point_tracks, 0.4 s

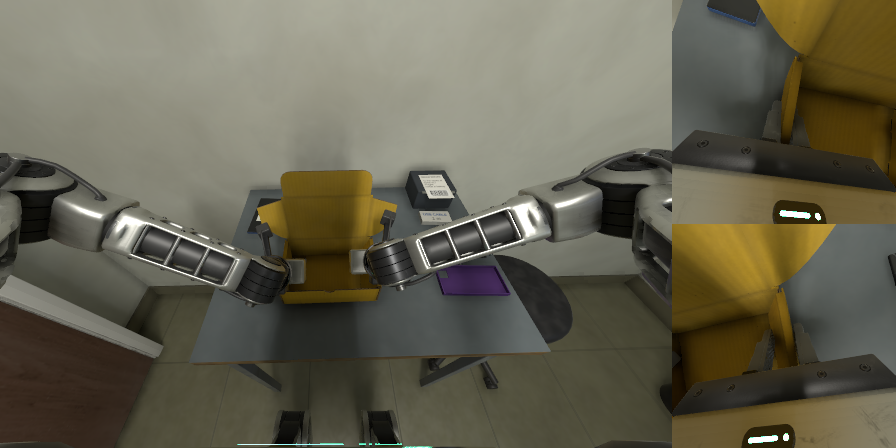R 82 88 550, -1 14 99, 100 -3 2, 28. L -121 106 560, -2 9 100, 100 -2 3, 9. Base. Head 0 48. Camera 1312, 0 -67 -74
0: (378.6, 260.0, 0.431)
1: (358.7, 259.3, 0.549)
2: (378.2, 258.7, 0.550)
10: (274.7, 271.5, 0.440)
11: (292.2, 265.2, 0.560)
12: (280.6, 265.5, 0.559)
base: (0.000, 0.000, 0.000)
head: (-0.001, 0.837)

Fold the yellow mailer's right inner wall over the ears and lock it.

0: (377.1, 264.3, 0.440)
1: (359.4, 262.1, 0.560)
2: (378.5, 261.3, 0.559)
10: (274.8, 271.4, 0.442)
11: (290.6, 265.7, 0.561)
12: (282.5, 265.9, 0.561)
